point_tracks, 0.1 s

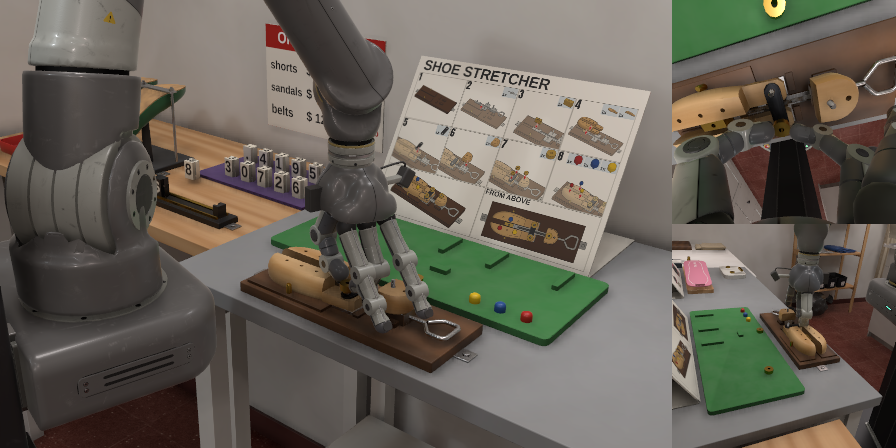R 18 82 1078, -1 92 38, 53 33 -78, 17, tips 0 -23 158, 30 123 158, 0 17 160, -30 120 161. Camera 547, 1 -92 -39
0: (349.7, 200.9, 1.032)
1: (341.2, 278.7, 1.092)
2: (356.2, 289.2, 1.063)
3: (0.000, -0.023, 0.158)
4: (0.030, 0.123, 0.158)
5: (0.000, 0.017, 0.160)
6: (-0.030, 0.120, 0.161)

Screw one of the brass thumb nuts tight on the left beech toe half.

0: (349.2, 201.0, 1.031)
1: (345.2, 278.6, 1.092)
2: (350.7, 289.7, 1.062)
3: (0.000, -0.020, 0.157)
4: (0.030, 0.121, 0.160)
5: (0.000, 0.015, 0.158)
6: (-0.030, 0.122, 0.159)
